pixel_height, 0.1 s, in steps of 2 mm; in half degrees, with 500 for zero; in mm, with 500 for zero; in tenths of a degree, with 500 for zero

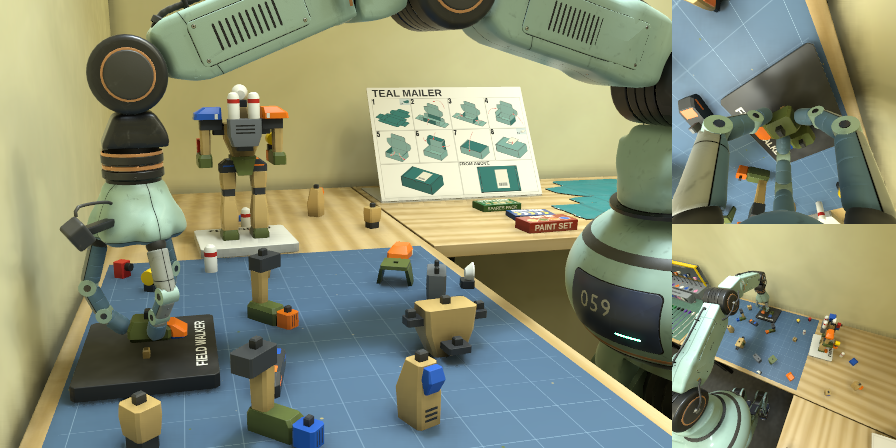R -201 259 649, 0 100 1, -67 0 74, 30, tips 0 -24 146, 19 11 145, -20 11 146. Base. Camera 1099, 0 23 97, 100 0 0

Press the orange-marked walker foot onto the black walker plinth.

R141326415499499501485t500511496i492494496m511491494 B500500500
